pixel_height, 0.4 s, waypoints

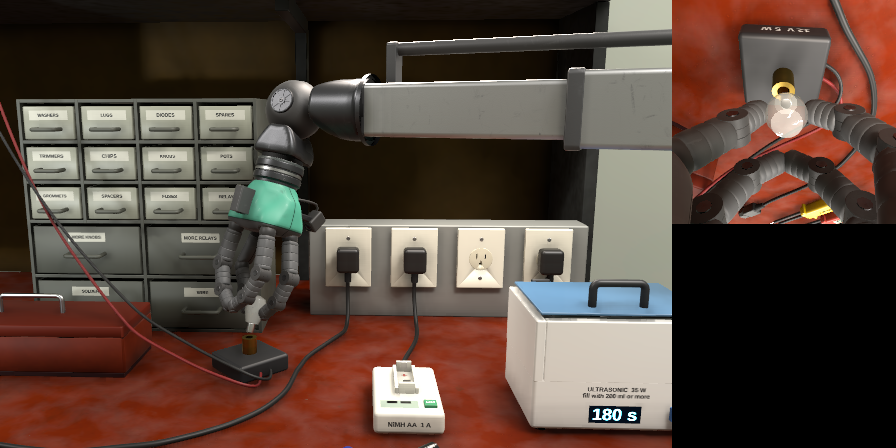R -112 230 732, -25 93 -26, 71 -1 -70, 19, tips 19 -16 146, 18 20 146, -18 5 145, -18 -5 145. Camera 316, 0 18 98, 100 0 0

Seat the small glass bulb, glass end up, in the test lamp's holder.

R241306082504500496486t500516493i500476490m500481489r500519490
